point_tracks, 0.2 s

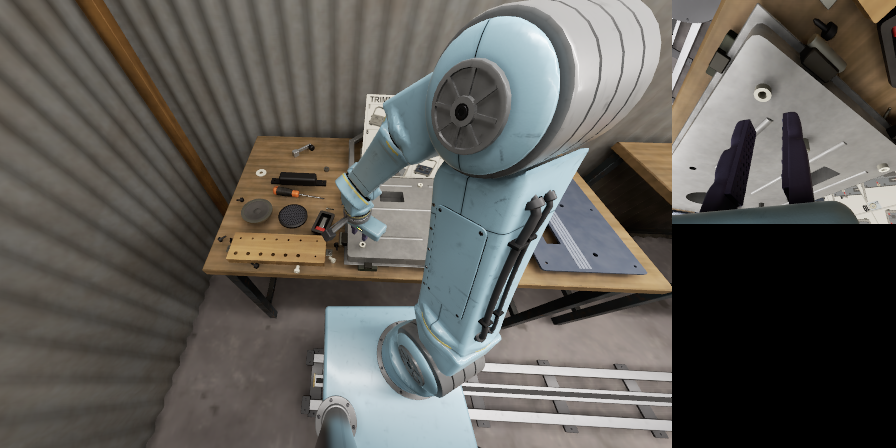R 59 21 640, 6 52 85, -77 -53 37, 24. Base. Head 0 55. Camera 664, 0 -57 -82
0: (356.6, 205.7, 0.538)
1: (361.7, 234.3, 0.632)
2: (349.4, 226.1, 0.648)
base: (0.000, 0.000, 0.000)
head: (0.000, 0.961)

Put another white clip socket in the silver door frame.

0: (329.6, 217.6, 0.520)
1: (341.5, 240.2, 0.621)
2: (328.0, 233.6, 0.634)
